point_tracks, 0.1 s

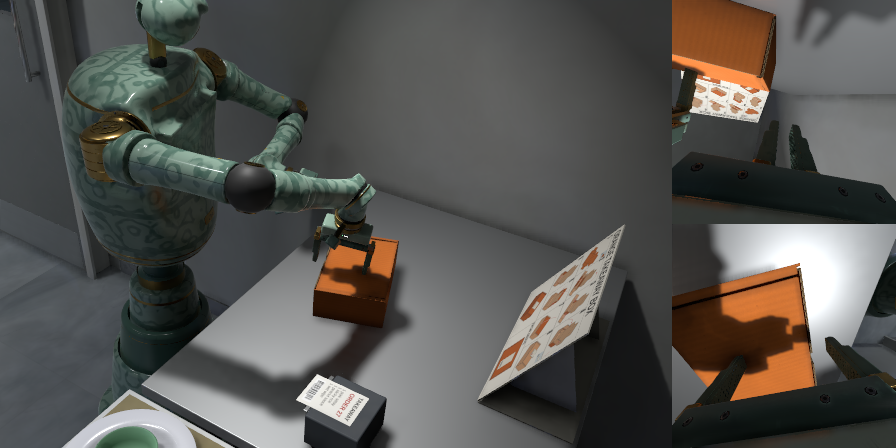R 10 91 1496, -15 74 66, -96 -25 7, 110. L 3 -59 1647, 92 40 3, 19 -51 84, 16. Base. Camera 980, 6 -84 -54
0: (347.4, 223.9, 1.417)
1: (365.8, 268.2, 1.492)
2: (313.0, 254.1, 1.501)
10: (293.8, 182.3, 1.643)
11: (337.3, 197.3, 1.662)
12: (334.7, 204.0, 1.632)
base: (0.000, 0.000, 0.000)

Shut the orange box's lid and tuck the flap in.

0: (347.6, 226.0, 1.420)
1: (364.4, 270.4, 1.496)
2: (312.1, 255.2, 1.503)
10: (293.9, 182.4, 1.643)
11: (337.4, 197.4, 1.662)
12: (334.8, 204.1, 1.632)
